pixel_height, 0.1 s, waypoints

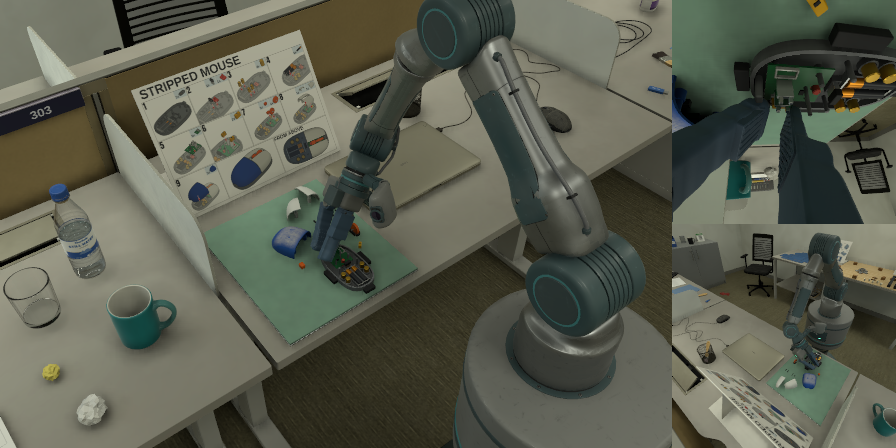R -48 942 911, -40 77 -50, 52 -26 -81, 15. Base. Camera 981, -2 69 73, 100 3 0

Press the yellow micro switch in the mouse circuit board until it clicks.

R323247057503497494500 B500501500
